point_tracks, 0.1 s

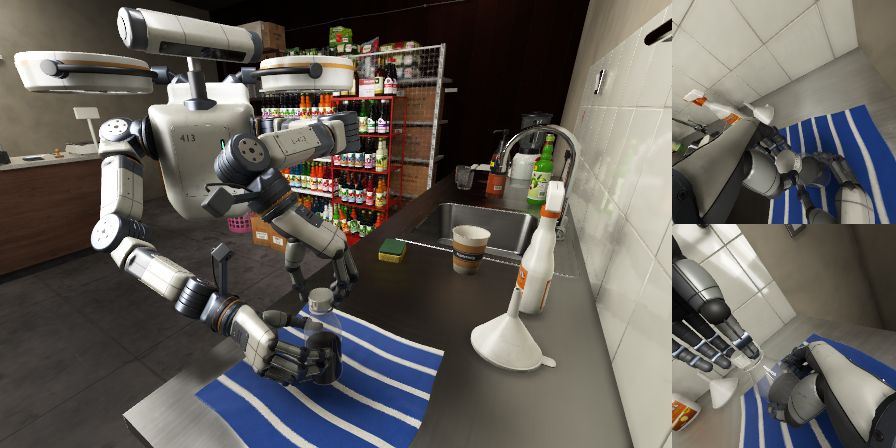R -27 186 479, 93 18 31, 23 35 -91, 51, tips 15 15 124, 21 80 125, 4 81 125, -12 78 122, -27 77 109. L -23 106 448, 3 93 37, -98 -4 18, 29, tips 17 -25 124, 22 -69 125, 3 -68 125, -12 -63 122, -28 -65 109. Camera 415, -2 -93 -36
0: (240.7, 333.8, 0.442)
1: (314.3, 324.5, 0.511)
2: (322.3, 355.5, 0.447)
3: (0.015, 0.015, 0.124)
4: (0.021, 0.080, 0.125)
5: (0.004, 0.081, 0.125)
6: (-0.012, 0.078, 0.122)
7: (-0.027, 0.077, 0.109)
10: (315.4, 218.9, 0.404)
11: (303.7, 292.6, 0.452)
12: (335.4, 295.3, 0.443)
13: (0.017, -0.025, 0.124)
14: (0.022, -0.069, 0.125)
15: (0.003, -0.068, 0.125)
16: (-0.012, -0.063, 0.122)
17: (-0.028, -0.065, 0.109)

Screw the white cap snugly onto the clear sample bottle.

0: (241.0, 333.5, 0.443)
1: (315.2, 327.3, 0.505)
2: (321.5, 351.5, 0.454)
3: (0.014, 0.046, 0.116)
4: (0.020, 0.063, 0.122)
5: (0.005, 0.071, 0.123)
6: (-0.011, 0.072, 0.121)
10: (315.2, 219.9, 0.406)
11: (309.7, 290.9, 0.459)
12: (327.5, 298.5, 0.440)
13: (0.017, -0.053, 0.114)
14: (0.020, -0.050, 0.119)
15: (0.005, -0.058, 0.121)
17: (-0.028, -0.066, 0.109)
